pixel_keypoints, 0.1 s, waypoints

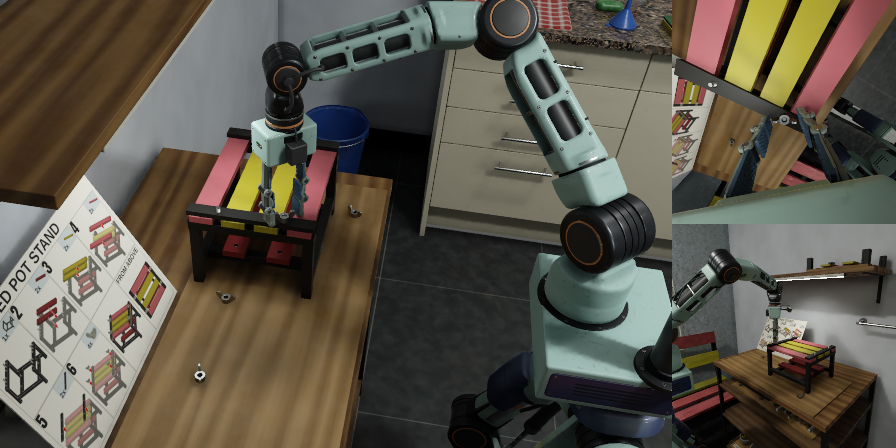R -94 -28 1352, -5 77 63, 84 -31 44, 46. Base. Camera 1064, 5 -77 -64

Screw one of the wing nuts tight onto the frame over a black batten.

R449394500437490495458463506 B500500500
